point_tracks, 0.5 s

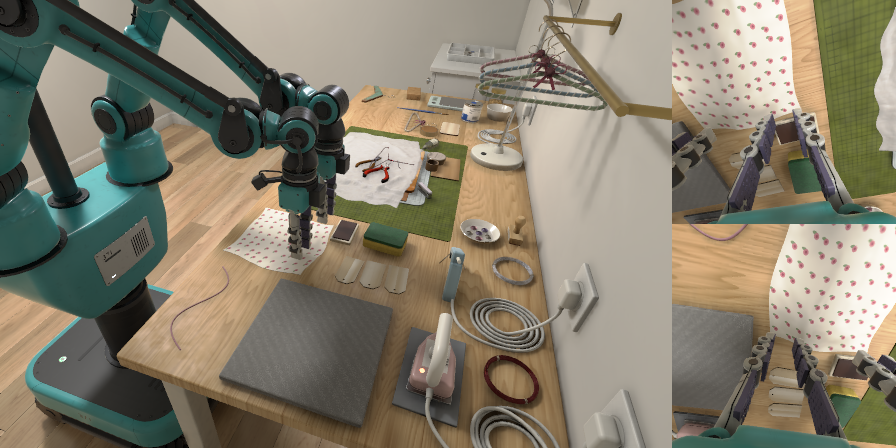R -74 45 809, -4 80 59, 37 -54 76, 28. L -24 -31 914, -4 81 59, 37 -53 76, 29. Camera 579, 4 -81 -59
0: (299.0, 196.0, 0.738)
1: (294.8, 250.9, 0.791)
2: (304.9, 237.7, 0.827)
10: (326.3, 165.1, 0.844)
11: (329.0, 205.1, 0.933)
12: (320.9, 215.5, 0.896)

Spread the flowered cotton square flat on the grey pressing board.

0: (298.7, 211.1, 0.760)
1: (294.6, 263.6, 0.813)
2: (304.3, 250.2, 0.849)
10: (325.4, 178.7, 0.867)
11: (328.0, 216.4, 0.956)
12: (320.3, 227.0, 0.919)
